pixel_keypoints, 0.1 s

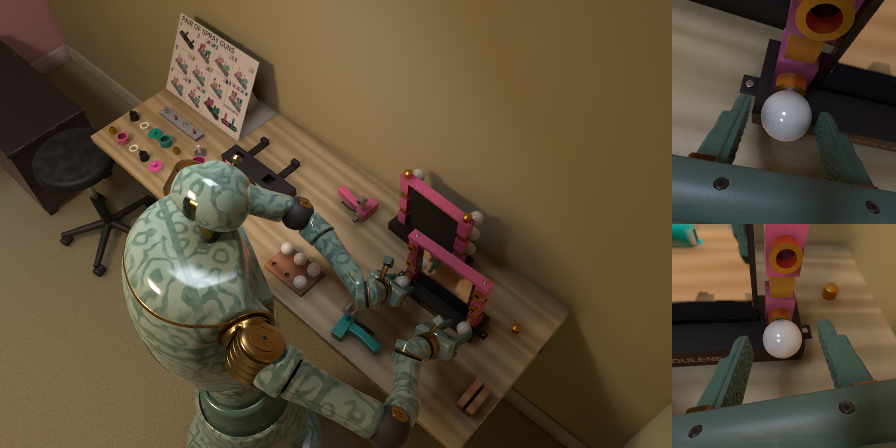R 328 283 1694, 72 -20 67, 69 36 -63, 56. L 190 172 1824, 53 -6 85, 73 54 -42, 56. Base. Camera 1641, -3 -59 -81

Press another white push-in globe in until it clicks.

R591672497608643498629663497 L539594488568597489548575489
